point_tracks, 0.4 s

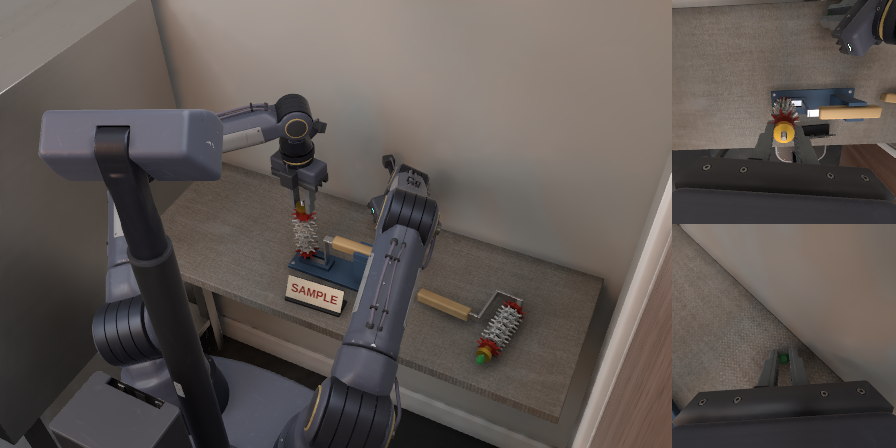R 118 -15 1703, -15 31 94, 93 -29 24, 14. L -70 -42 1509, 4 72 69, 82 37 -43, 27. Base. Camera 1192, -4 -72 -69
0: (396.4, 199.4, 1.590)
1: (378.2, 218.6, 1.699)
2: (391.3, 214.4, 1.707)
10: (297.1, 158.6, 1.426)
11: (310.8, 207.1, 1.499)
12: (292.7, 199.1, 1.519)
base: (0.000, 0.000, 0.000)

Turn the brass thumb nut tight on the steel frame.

0: (396.4, 199.6, 1.590)
1: (381.0, 217.8, 1.700)
2: (388.6, 215.4, 1.705)
10: (297.4, 159.1, 1.426)
11: (310.7, 210.5, 1.493)
12: (293.3, 196.9, 1.526)
